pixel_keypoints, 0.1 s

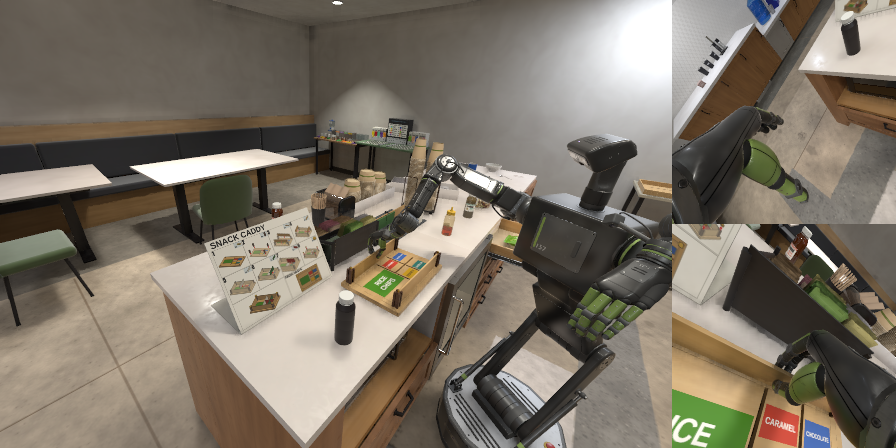R 168 129 1198, -9 88 46, -70 -39 60, 10, tips 15 32 124, 24 56 125, 6 58 125, -10 43 56, -22 41 51. L 514 189 552, -3 91 42, 95 -10 30, 96, tips 15 12 123, 21 -106 124, 4 -106 125, -13 -107 122, -28 -104 102. Base. Camera 888, 4 -90 -43

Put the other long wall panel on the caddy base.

R543500492543541489534534496t500496500i500510500m500506500r500499505l500499504 L786565500t500500500 B500500500
